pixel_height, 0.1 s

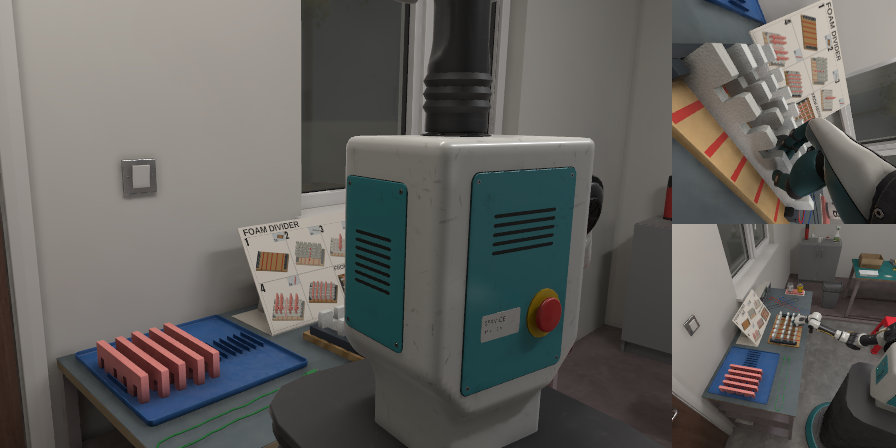R 209 496 1307, 20 86 46, -74 -17 65, 22, tips 14 28 124, 20 64 125, 5 65 124, -10 40 67, -21 39 59. Base. Camera 568, 0 19 98, 100 -1 0

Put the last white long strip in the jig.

R416317073500500500507t500498500i500503500m500503501r500500500l500500500 B500500500
